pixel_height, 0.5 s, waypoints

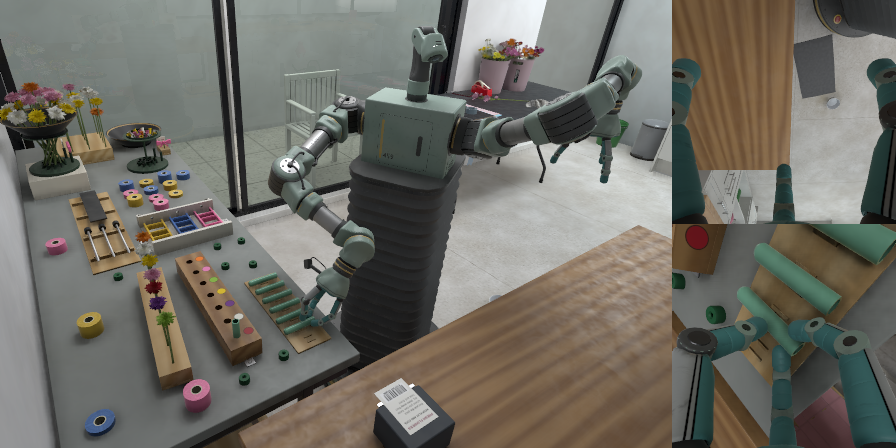R -34 830 899, -51 79 -34, 65 62 44, 21, tips 0 -25 147, 14 5 146, -14 5 146. L 701 453 1122, 0 100 0, -90 0 44, 142, tips 0 82 147, 71 -41 147, -71 -41 147. Base. Camera 858, 2 51 86, 100 -4 0

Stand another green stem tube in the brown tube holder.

R309310055496503496485t500500500i491498496m510499496 L586164405500500500500 B500500500
